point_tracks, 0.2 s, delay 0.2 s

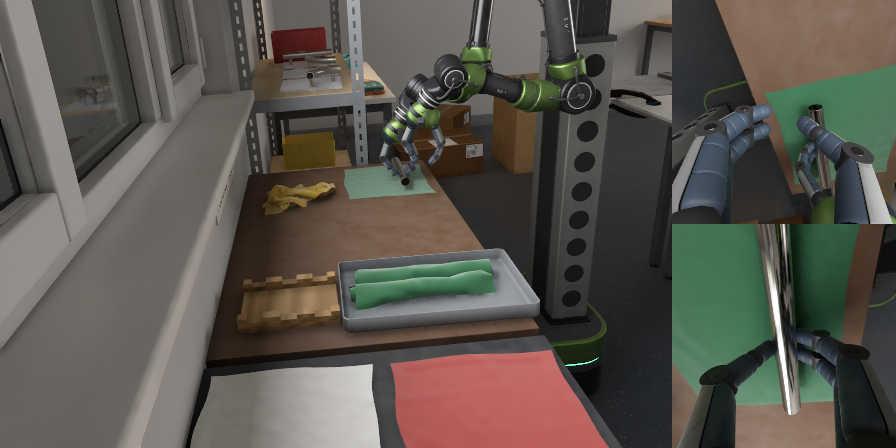R 186 -157 1718, 7 92 39, 100 -8 1, 19, tips 0 -17 145, 12 19 146, -12 19 146. L 236 -178 1586, 7 92 39, -96 -5 29, 28, tips 0 23 145, 12 -22 147, -12 -22 147. Base. Camera 1370, -7 -92 -39
0: (397.5, 128.9, 1.671)
1: (392.1, 169.8, 1.718)
2: (405.5, 168.7, 1.718)
3: (0.000, -0.017, 0.145)
4: (0.012, 0.019, 0.146)
5: (-0.012, 0.019, 0.146)
10: (422.0, 112.7, 1.539)
11: (413.7, 156.8, 1.593)
12: (431.6, 157.1, 1.579)
13: (0.000, 0.023, 0.145)
14: (0.012, -0.022, 0.147)
15: (-0.012, -0.022, 0.147)
base: (0.000, 0.000, 0.000)

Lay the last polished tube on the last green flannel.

0: (397.8, 132.1, 1.675)
1: (394.9, 172.6, 1.722)
2: (403.2, 171.9, 1.722)
3: (0.000, -0.004, 0.140)
4: (0.012, 0.005, 0.142)
5: (-0.012, 0.008, 0.143)
10: (422.1, 112.7, 1.539)
11: (413.7, 156.8, 1.593)
12: (431.6, 157.1, 1.579)
13: (0.000, 0.023, 0.146)
